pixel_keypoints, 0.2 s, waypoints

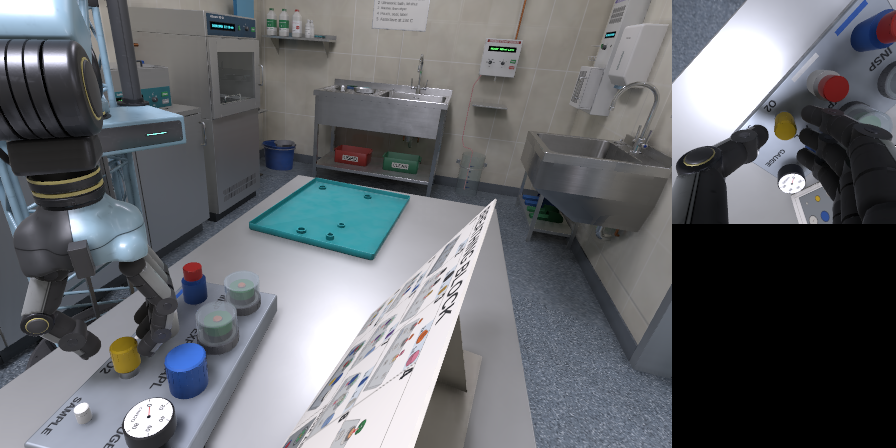R -265 130 453, -2 89 46, 88 -21 44, 37, tips 0 -31 175, 30 29 178, 0 29 178, -30 29 178. Base. Camera 439, 6 -90 -43

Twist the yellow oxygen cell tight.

R255538497255686479307643521t500500500m500500500r500500500 B500500500
